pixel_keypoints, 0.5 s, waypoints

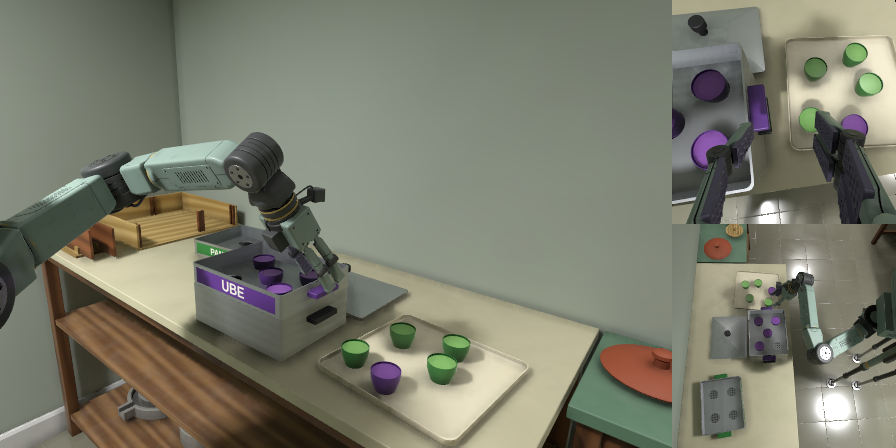R -33 87 813, 37 73 58, 68 21 -70, 64. Base. Camera 485, 2 -96 -27

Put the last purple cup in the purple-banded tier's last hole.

R508569426526626431556656412 B500500500
